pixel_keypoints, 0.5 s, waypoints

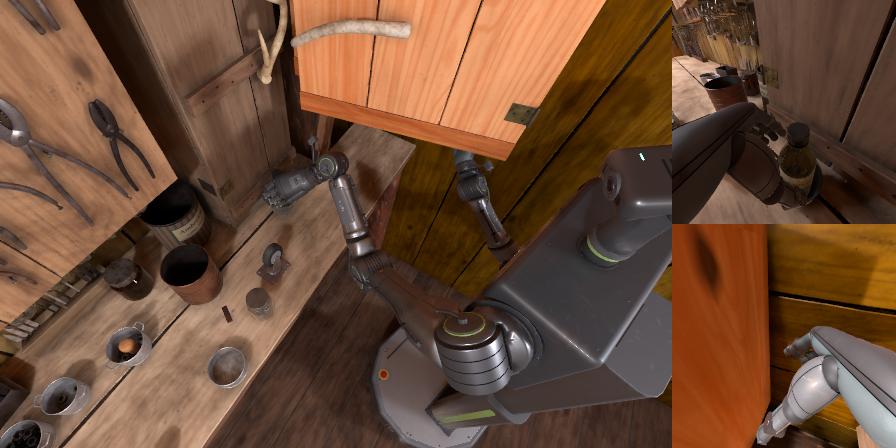R 367 -352 1098, -70 -69 -17, 58 -69 42, 114, tips 18 -13 147, 25 124 148, 5 125 149, -15 125 145, -33 123 122. L -182 -124 1139, -31 9 95, 87 -37 32, 92, tips 18 -1 148, 25 -110 150, 5 -112 150, -15 -112 145, -33 -110 129. Camera 2032, 2 -54 -84

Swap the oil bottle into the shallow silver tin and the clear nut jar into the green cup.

R634378500601355500619321500t500500500i500500500m500500500r500500500 L449436536457440531429454535t500496500i500501500m500504500r500505500l500500500
